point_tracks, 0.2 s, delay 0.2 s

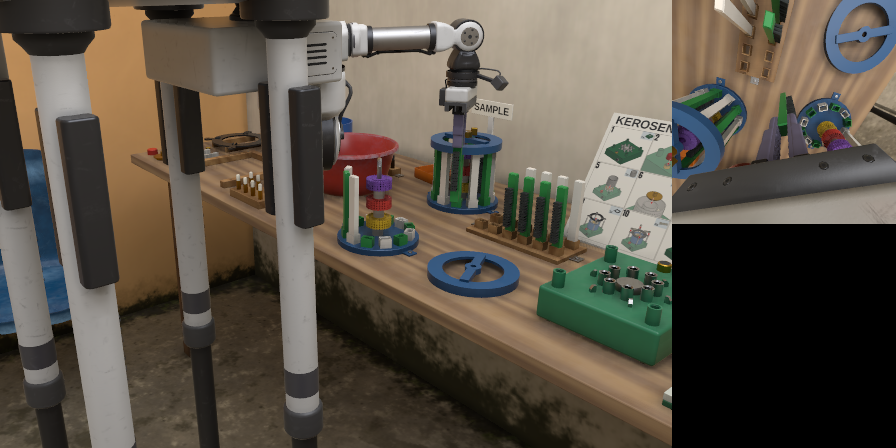R 269 -182 1439, 0 94 34, -37 32 -87, 11. Base. Camera 558, 0 -93 -35
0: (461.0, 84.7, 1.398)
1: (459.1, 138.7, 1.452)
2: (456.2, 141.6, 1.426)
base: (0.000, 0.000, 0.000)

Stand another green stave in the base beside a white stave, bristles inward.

0: (410.1, 83.3, 1.416)
1: (407.4, 137.1, 1.466)
2: (409.0, 139.1, 1.448)
